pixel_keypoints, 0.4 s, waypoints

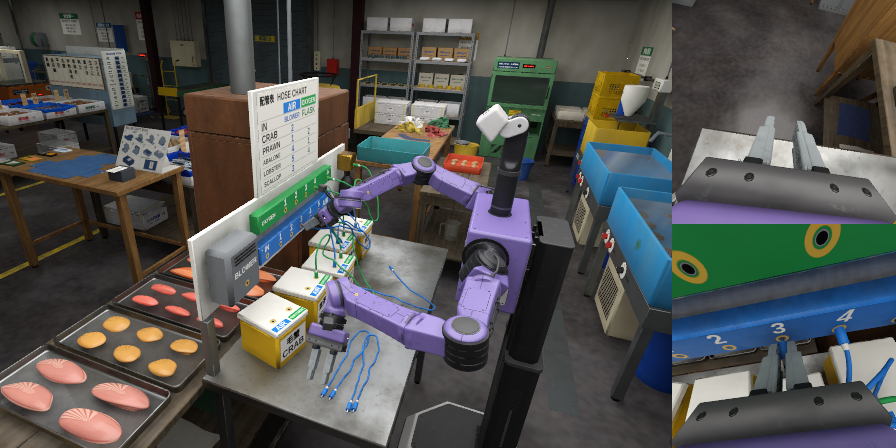R -103 4 1521, -74 43 52, 37 -39 85, 12. L -45 377 1007, -26 94 -21, -93 -18 32, 28. Base. Camera 929, 3 -90 -43

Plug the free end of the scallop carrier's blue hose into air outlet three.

R491478503467502507469499500 L494654501472722501490730501 B500500500
